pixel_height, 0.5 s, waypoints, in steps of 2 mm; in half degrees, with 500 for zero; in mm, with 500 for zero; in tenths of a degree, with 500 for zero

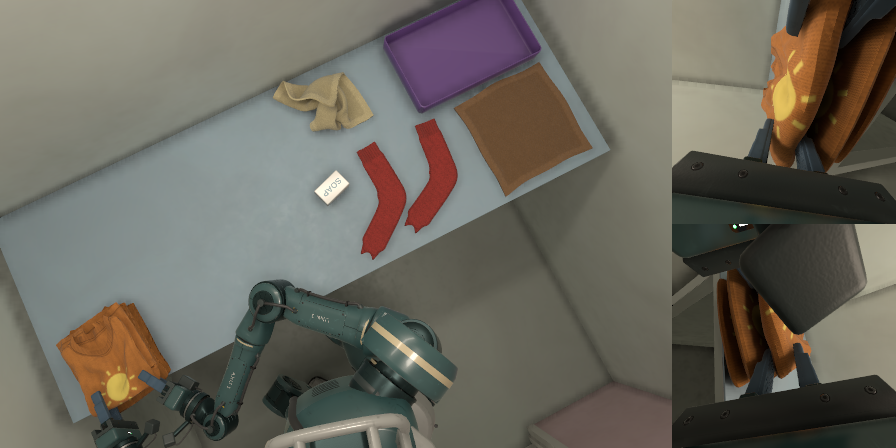R -428 1174 -201, -87 25 42, -14 -95 28, 26. L -532 1174 -248, -57 32 76, 15 95 -29, 29. Base. Camera 2061, 0 99 13, 100 0 0

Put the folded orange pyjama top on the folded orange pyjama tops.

R146373443500501500501 L099393443500501500501 B500500500
